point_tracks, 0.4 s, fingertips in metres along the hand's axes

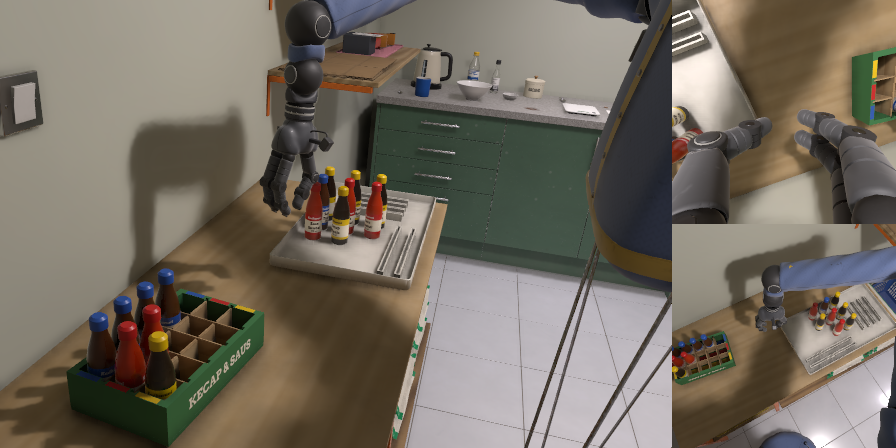R -98 -46 1265, -13 94 32, -60 18 -78, 31, tips 0 -27 176, 15 26 178, -15 26 178. Base. Camera 663, 7 -92 -39
0: (294.7, 145.5, 1.226)
1: (296.3, 199.4, 1.285)
2: (280.5, 203.1, 1.245)
3 thumb: (0.000, -0.027, 0.176)
4 index: (0.015, 0.026, 0.178)
5 middle: (-0.015, 0.026, 0.178)
base: (0.000, 0.000, 0.000)

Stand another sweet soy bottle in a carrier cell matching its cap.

0: (318.7, 137.7, 1.315)
1: (319.9, 188.4, 1.374)
2: (304.8, 191.4, 1.337)
4 index: (0.015, 0.026, 0.179)
